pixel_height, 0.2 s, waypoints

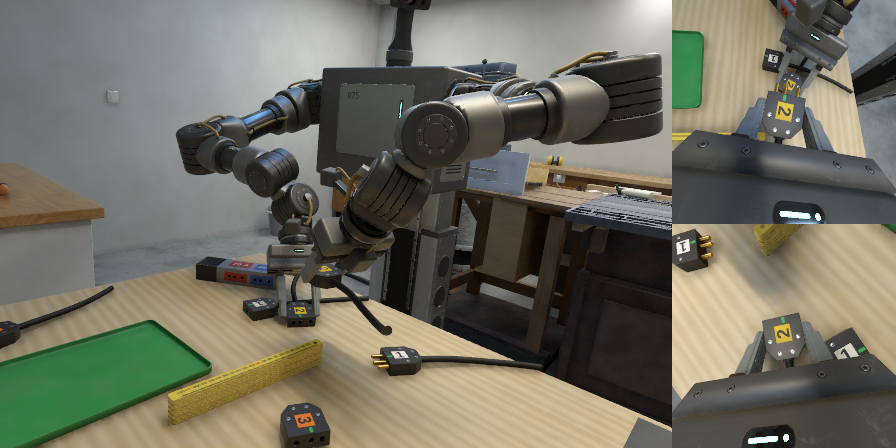R -40 348 749, 14 81 -57, -97 0 -24, 50. L -1 237 658, -37 74 56, 84 1 54, 49. Base. Camera 368, 2 24 97, 100 -8 0

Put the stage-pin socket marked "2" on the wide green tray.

R299304031500500500490 L323270131500500500490
